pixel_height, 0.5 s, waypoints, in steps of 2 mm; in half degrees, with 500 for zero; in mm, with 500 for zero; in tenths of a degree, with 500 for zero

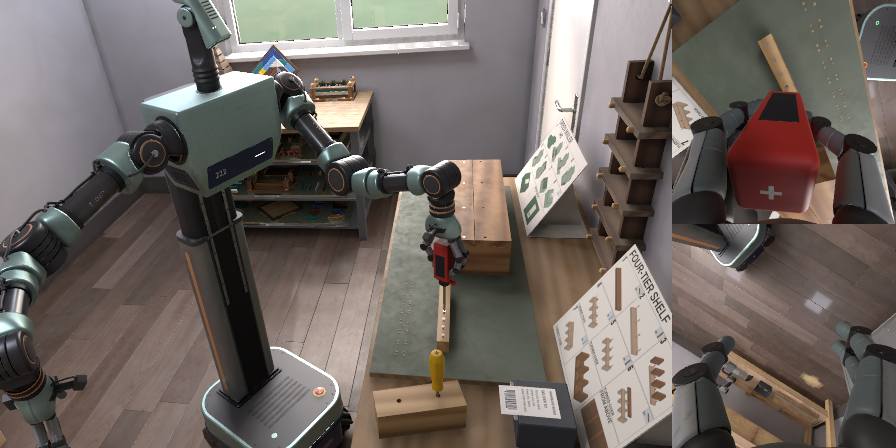R -585 759 649, -10 96 26, 33 28 -90, 112, tips 0 -65 146, 12 65 147, -12 64 147. L 194 778 1074, 3 100 -5, -76 5 65, 35, tips 0 25 144, 12 -27 147, -12 -27 147. Base. Camera 1784, -5 51 86, 100 10 0

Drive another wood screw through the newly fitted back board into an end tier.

R060423513499500499501t500499500i500500500m500500500 L443265501501500500486t500466483i500529489m500528491 B500500500
